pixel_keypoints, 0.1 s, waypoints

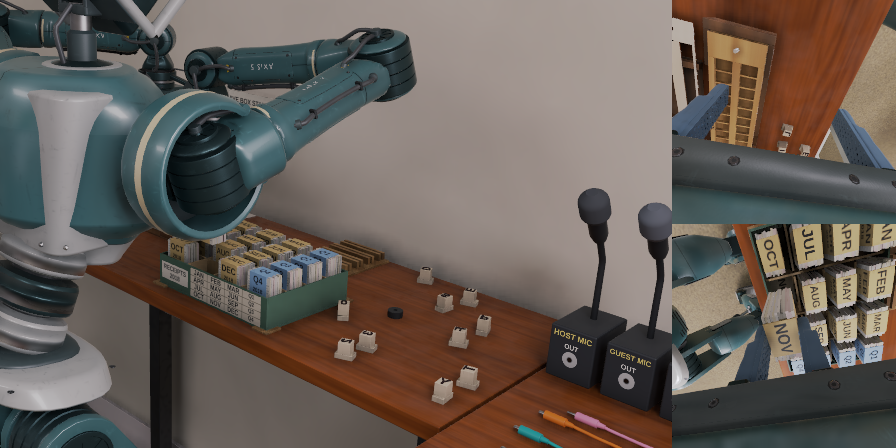R -206 -44 1428, -5 95 31, 67 -20 71, 29. L -340 -140 1669, -7 95 30, -67 18 -72, 110. Base. Camera 1377, 5 -95 -30

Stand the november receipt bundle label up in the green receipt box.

R373376505363486508381480502 L322295500293396500348383500 B500500500
